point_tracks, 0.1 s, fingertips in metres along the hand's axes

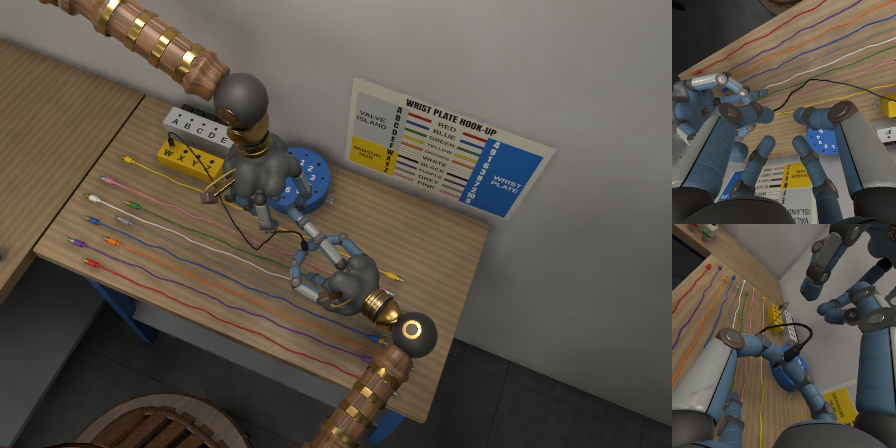R -65 47 1155, -73 -53 43, 68 -64 36, 7, tips 0 -14 163, 115 0 177, -1 12 161, -124 0 174. L -119 -30 1104, 8 55 83, -100 4 7, 44, tips 0 32 179, 32 0 179, 0 -32 179, -32 0 179. Base. Camera 1243, 5 -45 -89
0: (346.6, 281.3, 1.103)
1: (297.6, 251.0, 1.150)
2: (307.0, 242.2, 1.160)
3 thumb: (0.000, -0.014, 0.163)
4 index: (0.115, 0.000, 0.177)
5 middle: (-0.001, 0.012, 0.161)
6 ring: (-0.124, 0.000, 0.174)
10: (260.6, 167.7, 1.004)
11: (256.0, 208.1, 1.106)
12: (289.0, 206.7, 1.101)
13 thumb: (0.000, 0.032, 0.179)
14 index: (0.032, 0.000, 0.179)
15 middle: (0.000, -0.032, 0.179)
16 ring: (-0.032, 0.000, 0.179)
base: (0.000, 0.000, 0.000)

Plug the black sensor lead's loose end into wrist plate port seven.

0: (346.9, 281.5, 1.103)
1: (299.1, 250.0, 1.151)
2: (306.1, 243.4, 1.159)
3 thumb: (0.000, -0.005, 0.155)
5 middle: (-0.001, 0.000, 0.152)
6 ring: (-0.130, 0.000, 0.171)
10: (279.5, 181.8, 0.997)
11: (273.1, 221.8, 1.099)
12: (306.6, 219.7, 1.095)
14 index: (0.031, 0.000, 0.179)
